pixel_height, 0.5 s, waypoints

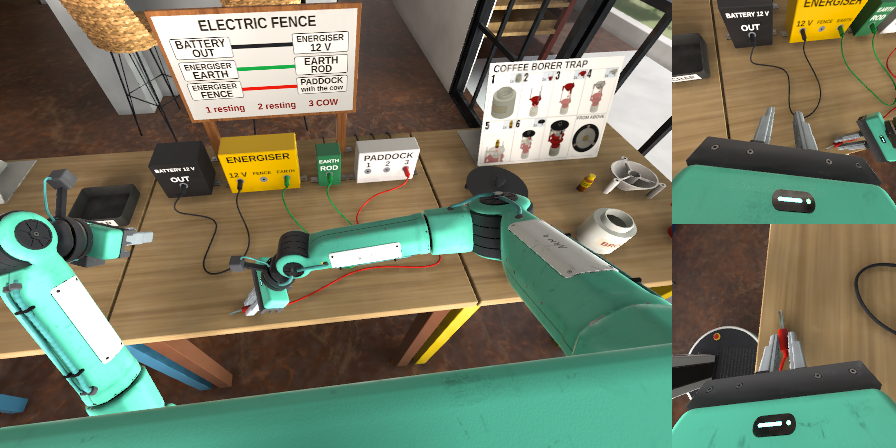R -196 676 272, -56 81 -18, -32 -1 95, 13. L -388 490 342, 15 78 61, 97 0 -24, 29. Base. Camera 692, 0 80 60, 100 0 0

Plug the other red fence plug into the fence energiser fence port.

R247295043500506500487 L136234202 B500500500
